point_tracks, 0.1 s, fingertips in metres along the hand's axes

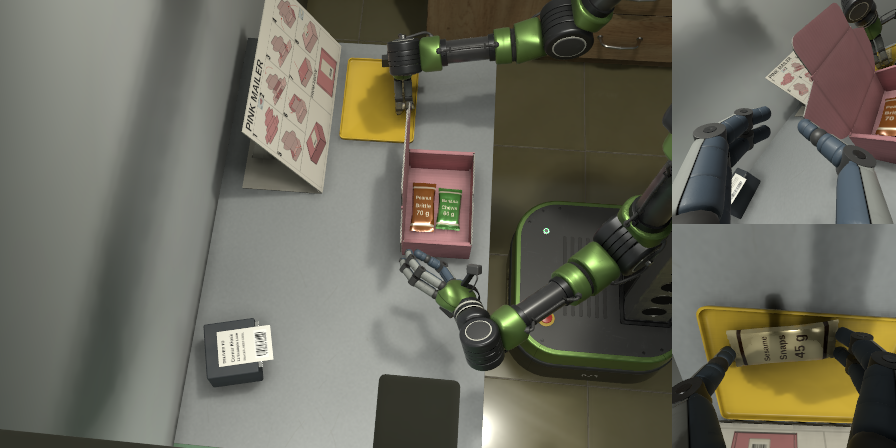R 160 -333 2138, 6 43 90, 6 90 -43, 108, tips 0 -63 145, 12 62 146, -12 62 146. L 156 68 1736, -68 -64 37, 57 -14 81, 29, tips 0 24 145, 12 -23 147, -12 -22 146. Base. Camera 1831, -6 -42 -91
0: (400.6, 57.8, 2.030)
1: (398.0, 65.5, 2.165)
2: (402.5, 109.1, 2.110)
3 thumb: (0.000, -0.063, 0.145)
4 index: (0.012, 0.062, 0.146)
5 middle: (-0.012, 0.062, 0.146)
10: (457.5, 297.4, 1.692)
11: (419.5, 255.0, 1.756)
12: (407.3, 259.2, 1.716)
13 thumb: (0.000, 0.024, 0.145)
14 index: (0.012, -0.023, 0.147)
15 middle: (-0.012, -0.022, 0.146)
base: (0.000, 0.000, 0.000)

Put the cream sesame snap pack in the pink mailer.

0: (401.4, 51.2, 2.007)
1: (398.8, 62.0, 2.140)
2: (402.9, 100.7, 2.091)
3 thumb: (0.000, -0.044, 0.147)
4 index: (0.012, 0.046, 0.148)
5 middle: (-0.012, 0.047, 0.148)
10: (459.1, 293.1, 1.670)
11: (420.7, 250.2, 1.734)
12: (408.2, 254.3, 1.694)
14 index: (0.012, -0.022, 0.147)
